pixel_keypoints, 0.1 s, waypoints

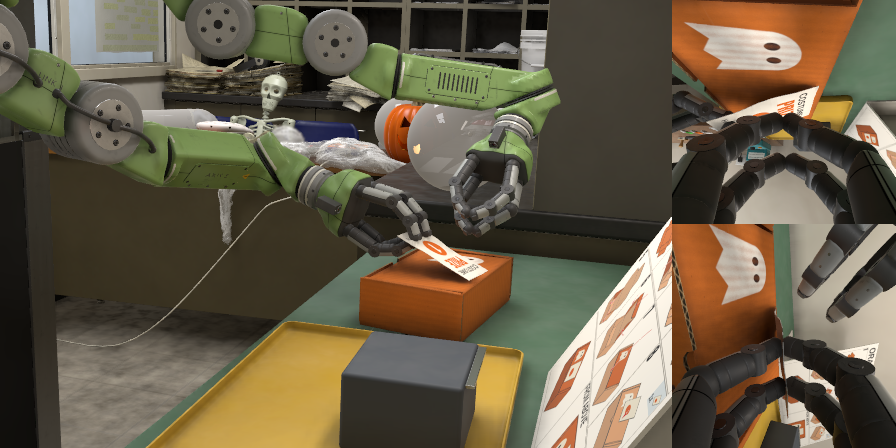R 109 17 1148, 83 42 -37, 30 -89 -34, 0, tips 18 -7 144, 18 4 146, -18 6 146, -18 -5 145. L 189 -7 1157, -43 76 -50, 86 17 -48, 0, tips 19 5 146, 18 -8 146, -18 -5 146, -18 8 146. Base. Camera 369, 3 -98 -22

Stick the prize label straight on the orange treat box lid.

R503468501572534503577516503t500510495i500487494m500481490r500518490 L661413479640511478626507478t500498498i500505498m500505499r500497498 B500500500
